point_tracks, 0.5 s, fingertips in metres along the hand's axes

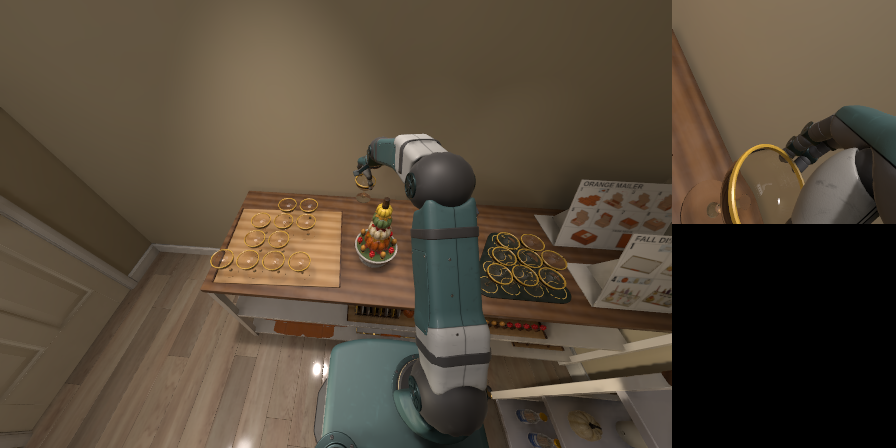R 122 -179 907, 16 59 79, -30 -73 61, 75, tips 15 3 124, 21 92 125, 4 93 125. Base. Camera 858, 0 -64 -77
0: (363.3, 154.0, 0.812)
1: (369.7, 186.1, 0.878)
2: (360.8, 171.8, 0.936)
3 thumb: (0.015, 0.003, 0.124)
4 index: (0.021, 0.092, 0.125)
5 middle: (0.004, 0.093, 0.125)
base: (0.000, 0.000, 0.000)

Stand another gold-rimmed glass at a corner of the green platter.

0: (398.2, 150.6, 0.812)
1: (399.9, 182.5, 0.880)
2: (394.0, 170.0, 0.930)
3 thumb: (0.016, 0.024, 0.124)
4 index: (0.021, 0.079, 0.126)
5 middle: (0.004, 0.086, 0.125)
